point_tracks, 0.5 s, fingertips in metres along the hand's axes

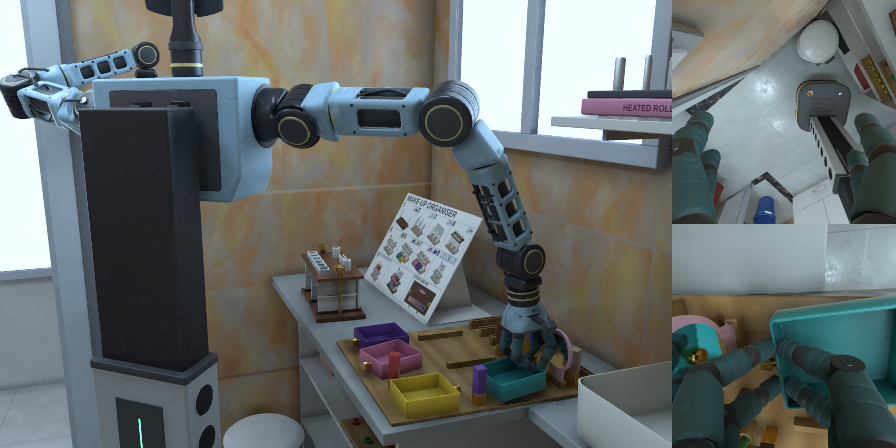R 374 273 1144, 15 96 25, -95 21 -22, 0, tips 18 -12 128, 19 0 127, -19 5 128, -19 -7 128. L -493 -221 1577, 1 98 21, 93 7 -35, 112, tips 19 66 131, 19 -66 131, -19 -66 131, -19 66 131. Base. Camera 568, -1 -98 -21
0: (523.1, 306.9, 1.115)
1: (532.1, 362.5, 1.147)
2: (523.1, 365.2, 1.142)
3 thumb: (0.018, -0.012, 0.128)
4 index: (0.019, 0.000, 0.127)
5 middle: (-0.019, 0.005, 0.128)
6 ring: (-0.019, -0.007, 0.128)
10: (147.0, 94.3, 1.551)
11: (171.0, 140.8, 1.554)
12: (130.4, 139.8, 1.600)
13 thumb: (0.019, 0.066, 0.131)
14 index: (0.019, -0.066, 0.131)
15 middle: (-0.019, -0.066, 0.131)
16 ring: (-0.019, 0.066, 0.131)
base: (0.000, 0.000, 0.000)

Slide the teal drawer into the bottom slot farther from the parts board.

0: (493.1, 271.7, 1.159)
1: (499.1, 325.1, 1.198)
2: (492.4, 328.5, 1.187)
3 thumb: (0.018, 0.011, 0.115)
4 index: (0.019, -0.031, 0.100)
5 middle: (-0.019, -0.026, 0.103)
6 ring: (-0.019, 0.027, 0.102)
10: (146.8, 94.3, 1.551)
11: (170.8, 140.7, 1.553)
12: (130.2, 139.8, 1.600)
